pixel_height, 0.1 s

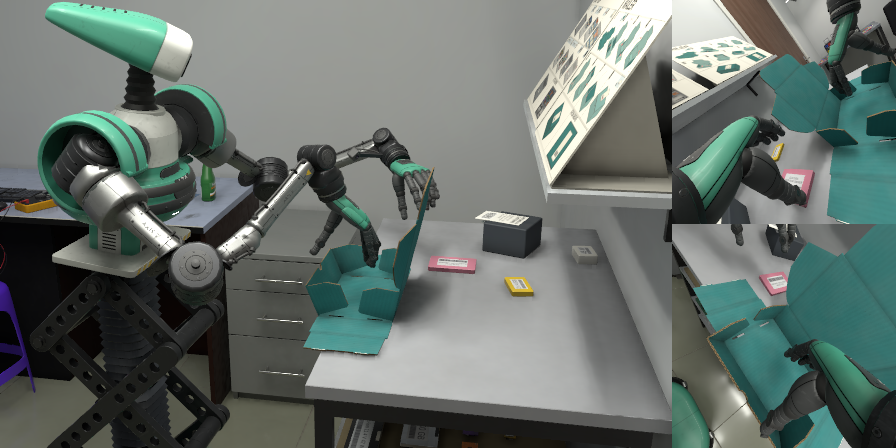R 9 536 1470, -24 97 -1, 95 24 21, 96, tips 15 -12 123, 21 105 124, 4 107 125, -13 107 122, -27 102 104. L 177 506 1692, 17 88 -44, -31 47 83, 88, tips 15 5 125, 21 -99 125, 4 -98 126, -13 -99 122, -27 -99 105. Base. Camera 636, 0 30 95, 100 1 0

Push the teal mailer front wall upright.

R337252101496524504500t500500501i500500500m500500500r500500500l499502499 L425210131497493499499t500500500m500501500r500500500l500500500 B500500500
